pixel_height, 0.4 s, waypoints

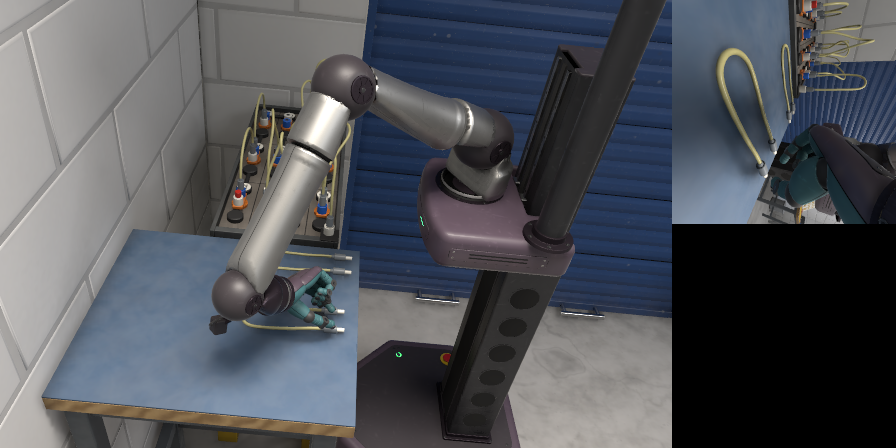R 53 751 702, 75 66 -2, 2 0 100, 11, tips 15 28 124, 15 65 125, 7 44 74, -10 40 66, -21 39 60. Base. Camera 792, 5 61 79, 100 -9 0

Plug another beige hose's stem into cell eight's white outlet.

R327326013500500500499t500500500i500500500m500500499r500501499l500500499 B500500500
